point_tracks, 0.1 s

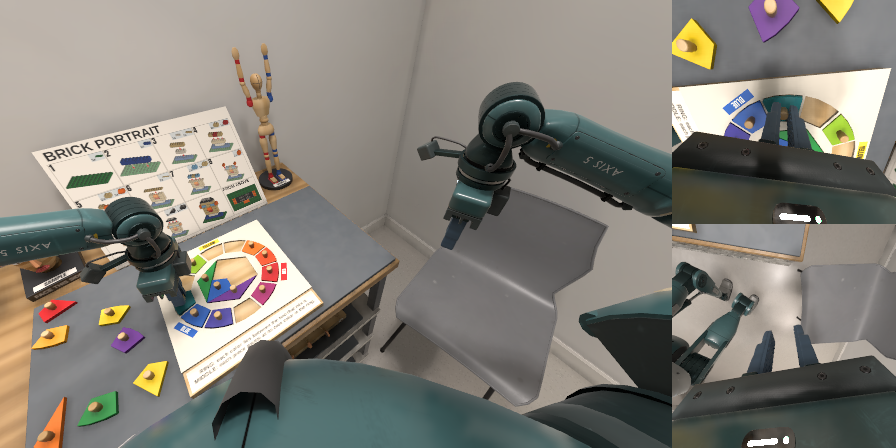R 205 20 446, 0 71 70, 51 -60 61, 28. L -329 152 527, -8 75 66, -35 -64 68, 11. Base. Camera 534, 0 -71 -71
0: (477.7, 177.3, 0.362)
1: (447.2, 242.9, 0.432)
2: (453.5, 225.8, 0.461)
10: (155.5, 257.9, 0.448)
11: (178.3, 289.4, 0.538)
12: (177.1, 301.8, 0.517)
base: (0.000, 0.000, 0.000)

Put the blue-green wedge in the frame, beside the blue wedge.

0: (477.7, 177.3, 0.362)
1: (447.3, 242.9, 0.432)
2: (453.5, 225.8, 0.461)
10: (149.0, 261.8, 0.445)
11: (178.2, 292.4, 0.536)
12: (177.5, 300.6, 0.522)
